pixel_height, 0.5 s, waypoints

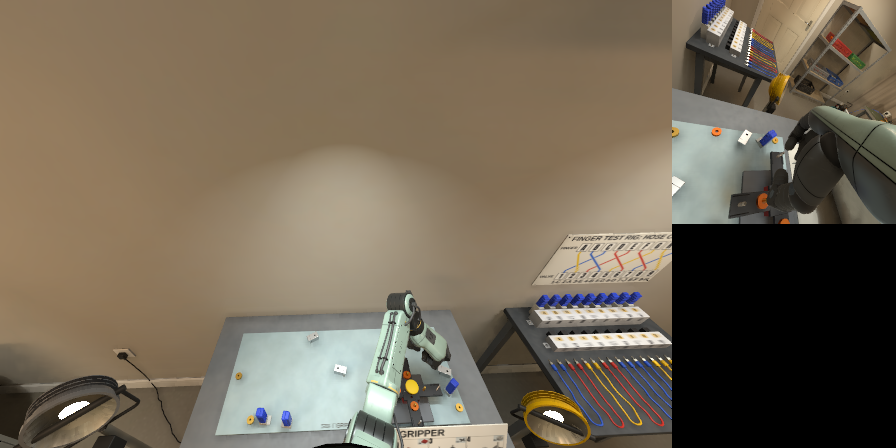R 307 863 403, -3 100 1, 88 3 -47, 21, tips 22 29 128, 23 84 130, 8 53 89, -13 48 80. Base. Camera 1070, 0 60 80, 100 0 0

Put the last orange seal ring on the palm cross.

R449330191499455497501t500500500i500500500m500500500r500500500 B500500500
